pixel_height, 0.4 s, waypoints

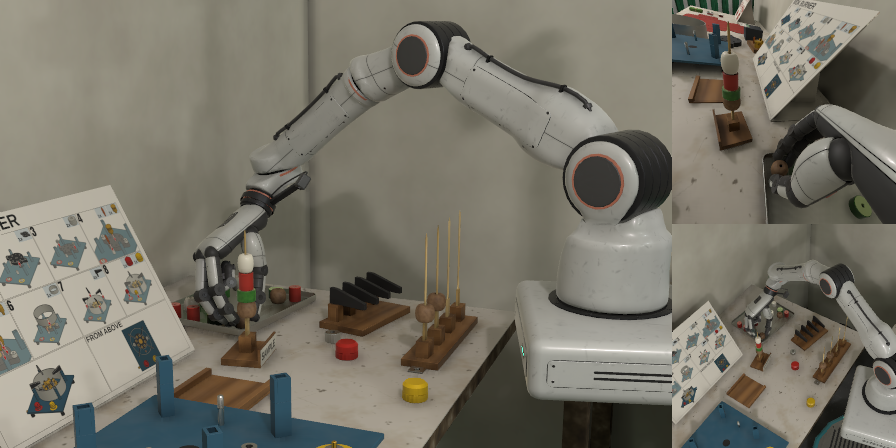R -167 492 1549, 18 94 -29, -84 0 -53, 21, tips 22 45 177, 34 87 178, 9 88 178, -14 58 88, -30 56 80. Base. Camera 522, 0 21 98, 100 0 0

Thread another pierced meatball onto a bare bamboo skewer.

R240298055500500500485t500505499i500497499m500498499r500501498l500501499 B500500500
